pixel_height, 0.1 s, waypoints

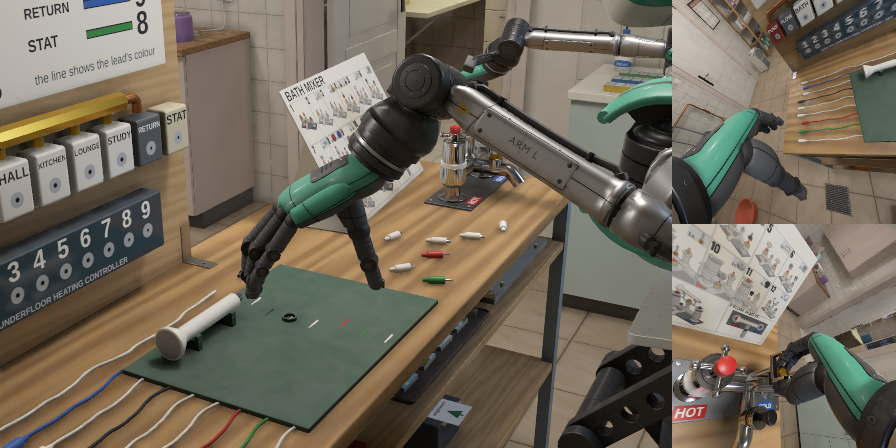R 283 487 1866, 9 98 19, -60 -10 79, 18, tips 15 31 124, 24 63 125, 6 65 125, -9 40 59, -21 40 53. L -22 375 814, -1 100 0, 100 1 -1, 96, tips 15 12 123, 21 -106 124, 4 -106 125, -13 -107 122, -28 -104 102. Base. Camera 648, 0 36 93, 100 0 0

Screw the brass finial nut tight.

R470115164501514500485t502516494i499493497m500491496r499500499l500501499 L315277274 B500499500
